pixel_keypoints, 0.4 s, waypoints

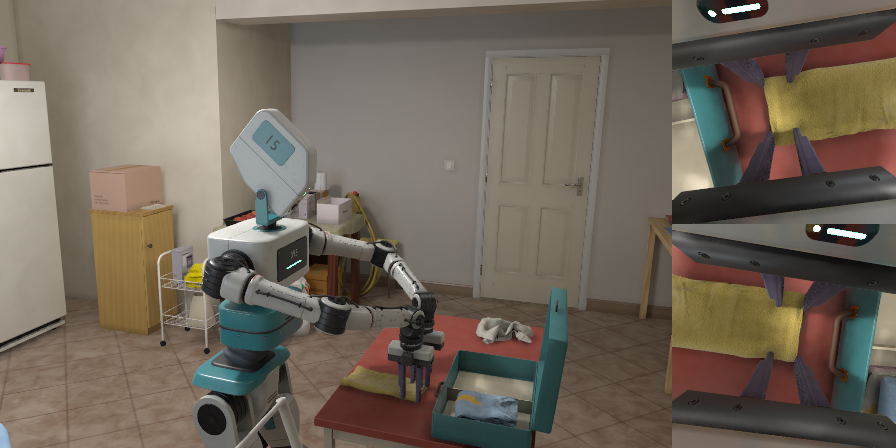R 225 518 1798, 3 96 27, 92 8 -39, 37. L 267 498 1891, -3 99 15, -92 -9 39, 34. Base. Camera 895, 0 -98 -21

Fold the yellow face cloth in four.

R572702501565753500579758502 L583679501575731500589736502 B500500500
